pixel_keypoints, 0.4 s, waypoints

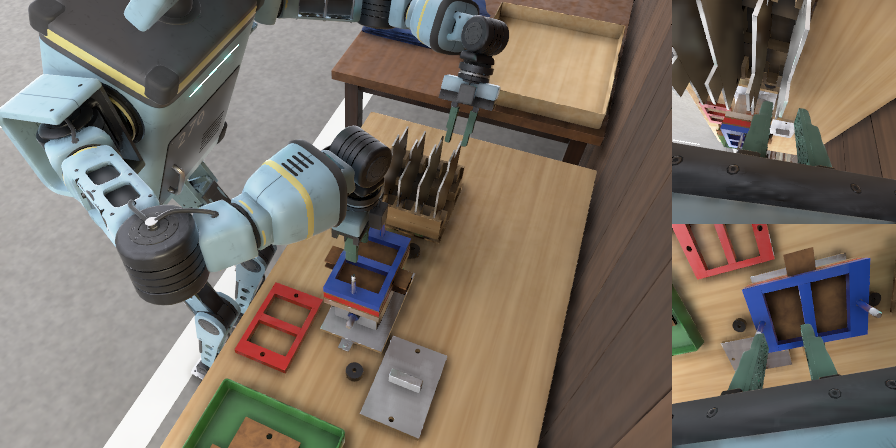R 37 37 989, 1 65 76, 41 -70 59, 36. L 254 -180 1197, -19 92 34, 91 29 -28, 24. Base. Camera 1005, -2 -64 -77

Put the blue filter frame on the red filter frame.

R534469556526552552537518550 L635285500 B500500500
